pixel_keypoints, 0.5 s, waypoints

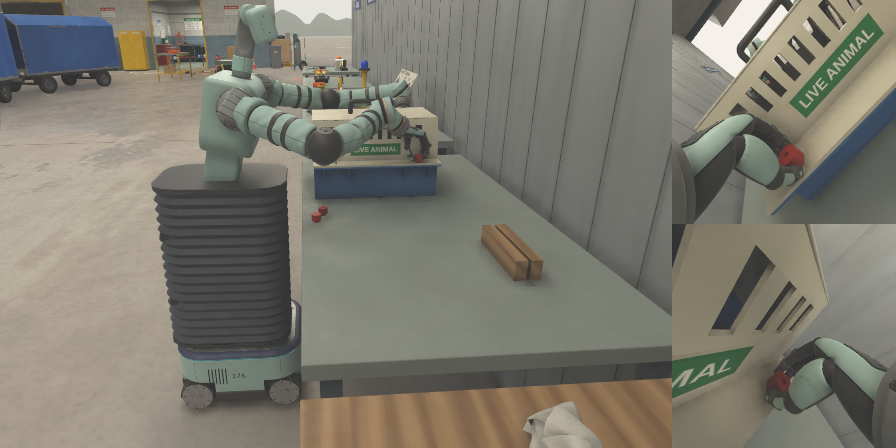R 258 -214 1508, 23 86 45, 88 -39 29, 22, tips 13 21 104, 18 55 105, 3 56 106. L 244 -337 1819, 1 99 13, 1 -13 99, 22, tips 13 -21 104, 18 -56 106, 3 -54 105. Base. Camera 507, -2 -93 -37

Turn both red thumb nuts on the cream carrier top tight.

R578343492577402492583393507t500496500i500504500m500505499 L559318498558368502568366500t500503500i500496500m500496500 B500501500
